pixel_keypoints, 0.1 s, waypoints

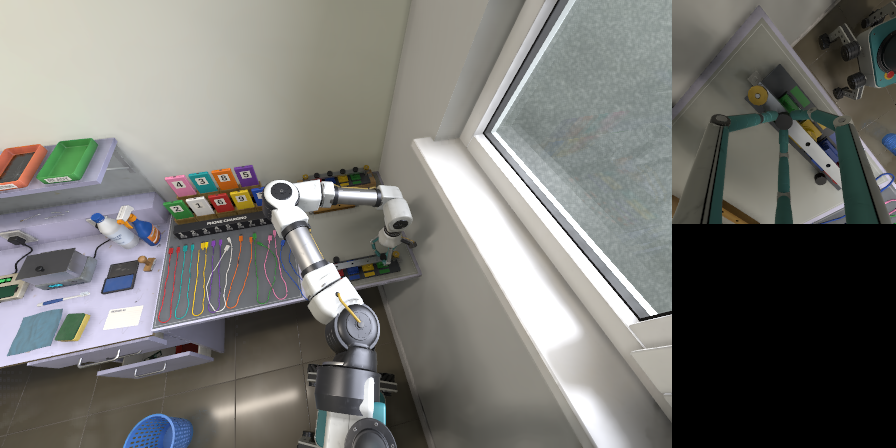R 193 133 1034, 0 55 83, -86 43 -28, 21, tips 0 -17 199, 15 8 199, -15 8 199. Base. Head -84 56. Camera 999, 0 -55 -83

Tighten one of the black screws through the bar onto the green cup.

R551526500549545498543549501t500500500i501500500m499500500 B500500500 E505500
